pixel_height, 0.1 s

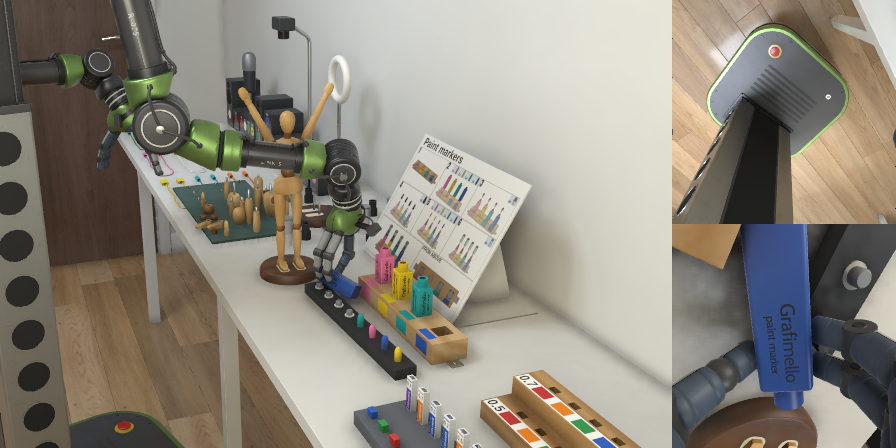R -5 656 1516, -24 95 -22, -51 -32 -80, 25, tips 0 -21 144, 12 22 146, -12 21 146. L -481 528 1846, 0 100 0, 95 0 -30, 126, tips 0 75 145, 12 -74 147, -12 -74 147. Base. Camera 697, 0 34 94, 100 -1 0

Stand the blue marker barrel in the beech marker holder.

R330272043500500500485t500509497i500491497m500491498 B500500500
